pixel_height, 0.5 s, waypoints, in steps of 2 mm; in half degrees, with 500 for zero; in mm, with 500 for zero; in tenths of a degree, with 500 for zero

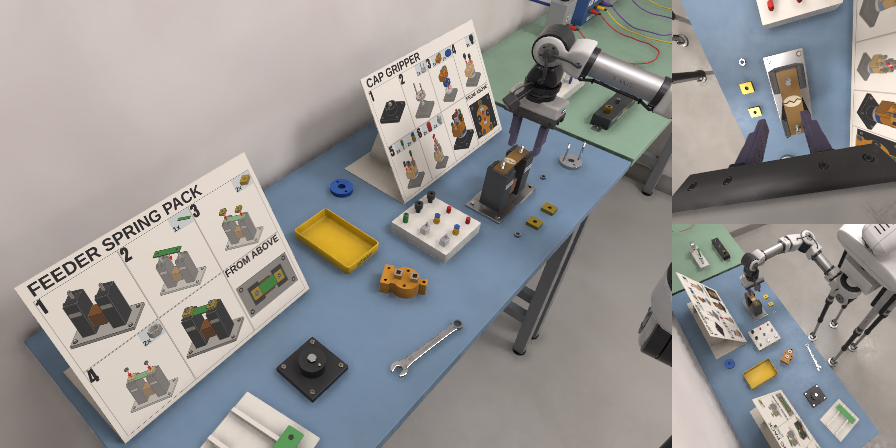R 408 698 973, 0 100 -1, -73 0 68, 46. Base. Camera 1736, 0 69 72, 100 0 0

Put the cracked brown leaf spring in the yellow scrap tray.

R512155501500500500500
